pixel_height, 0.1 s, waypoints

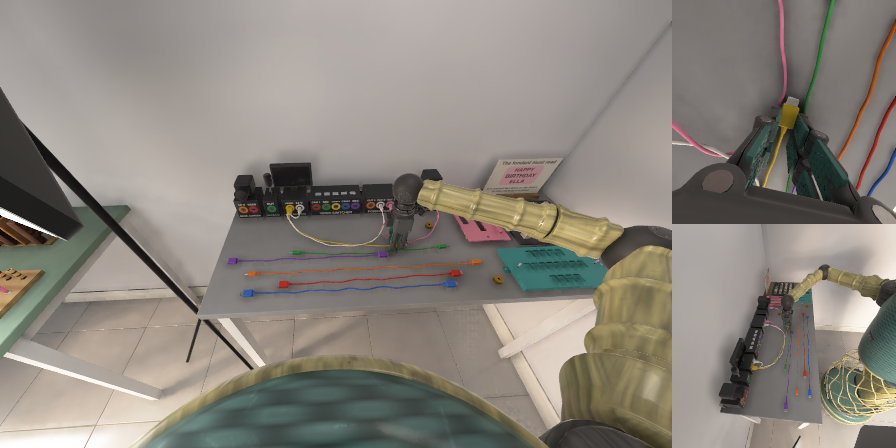R 213 621 531, 4 100 -1, -1 -1 -100, 19. Base. Camera 644, 0 71 71, 100 0 0

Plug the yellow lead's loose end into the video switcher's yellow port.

R395227089500499499481 B500500500
